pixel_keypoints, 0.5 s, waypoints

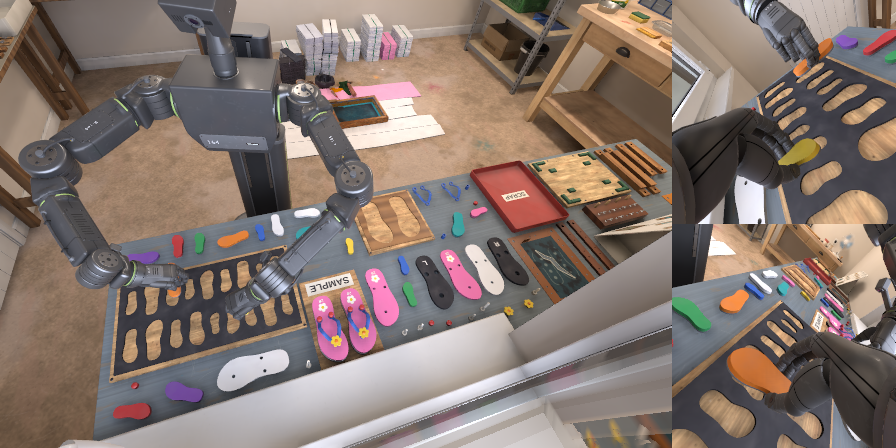R -450 160 887, -7 54 84, 94 -24 24, 27, tips 13 18 105, 20 58 105, 5 58 105, -8 35 52, -18 33 47. L -249 218 859, -9 48 87, 94 -24 24, 15, tips 13 -25 104, 20 -53 106, 5 -52 105, -8 -35 52, -18 -34 47. Base. Camera 1678, 5 -58 -81

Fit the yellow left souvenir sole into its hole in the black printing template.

R321557500332587502344582498t500504499i500498499m500499499r500500500l500500500 L399600500410617498403620502t500496499i500501500m500502499r500500500l500500500 B522442474
